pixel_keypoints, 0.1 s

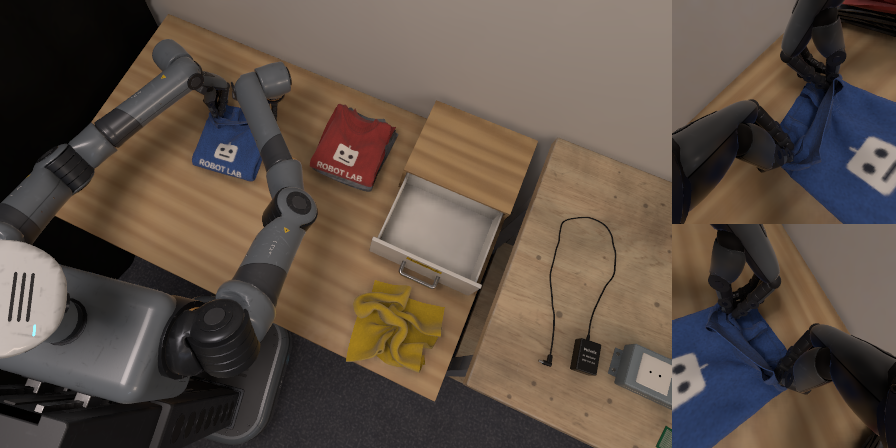R -200 -288 1302, -10 64 76, -20 -76 62, 0, tips 15 41 124, 23 47 124, 6 52 125, -13 48 121. L -329 -313 1309, -10 64 76, -62 56 -56, 0, tips 16 -38 124, 24 -51 125, 6 -50 125, -13 -48 121. Base. Camera 1196, 0 -30 -95

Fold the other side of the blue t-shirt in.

R426286500428346501427339501t505528487i498485492m500489494r500500500 L378275501t505470486i499518492m500510494r500500500 B500500500
